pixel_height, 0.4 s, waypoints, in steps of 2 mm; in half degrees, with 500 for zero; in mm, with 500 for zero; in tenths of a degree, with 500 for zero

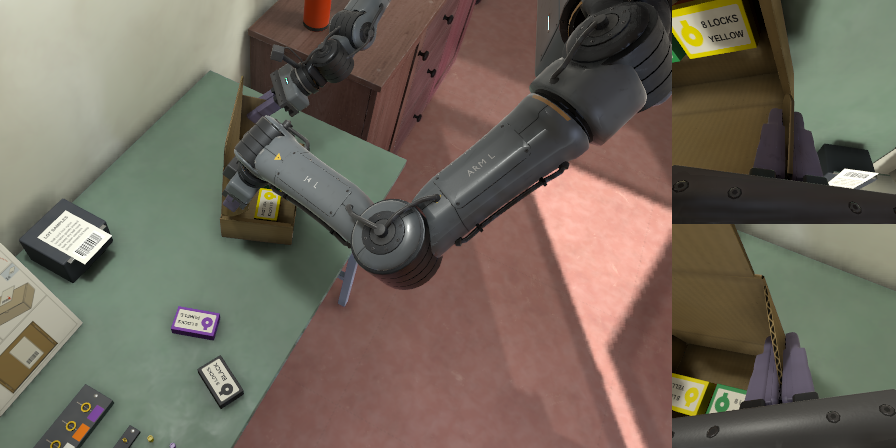R -82 902 905, -77 61 -19, -26 -3 97, 6. L -104 919 678, -35 93 14, -43 -3 -90, 6. Base. Camera 1830, 9 82 57, 99 -11 0

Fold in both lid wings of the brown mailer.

R257117462497532513494 L237199454506468512494 B500500500
